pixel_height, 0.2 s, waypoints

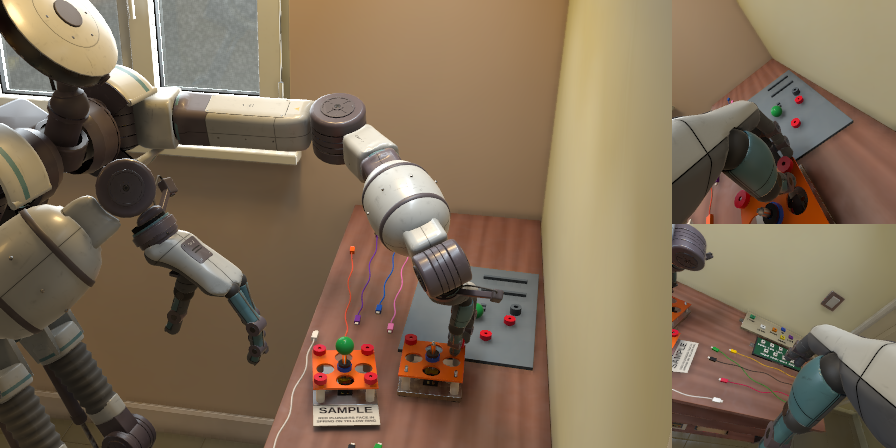R -170 741 1107, 0 100 0, 92 0 -40, 119, tips 21 -14 152, 30 130 154, 6 130 155. L 245 987 1465, 0 100 2, -30 2 -96, 22, tips 21 -37 153, 33 -79 155, 9 -79 155. Base. Camera 1059, 0 45 89, 100 -1 0

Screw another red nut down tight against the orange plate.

R214333319 L456339073499531500492t500496500i500502500m500503500 B500500500
